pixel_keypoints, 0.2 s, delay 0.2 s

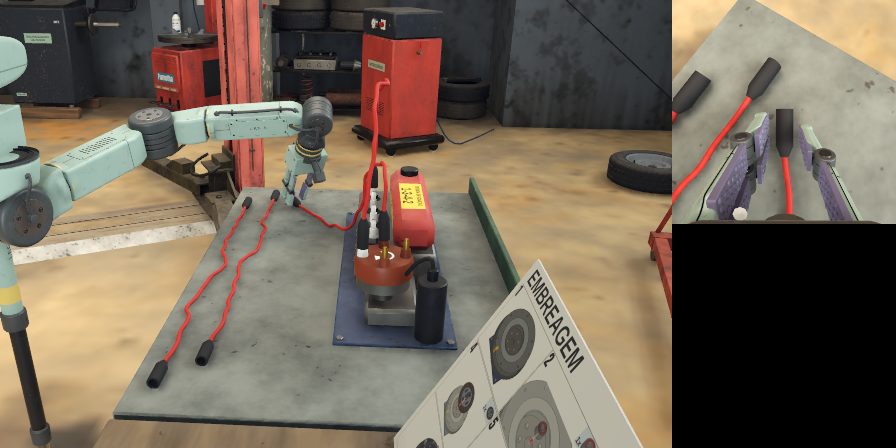R -100 -75 1604, -24 67 71, 87 -18 46, 30. Base. Camera 573, 1 -93 -38

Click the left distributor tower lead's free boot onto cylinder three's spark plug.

R469405502455458506463456497
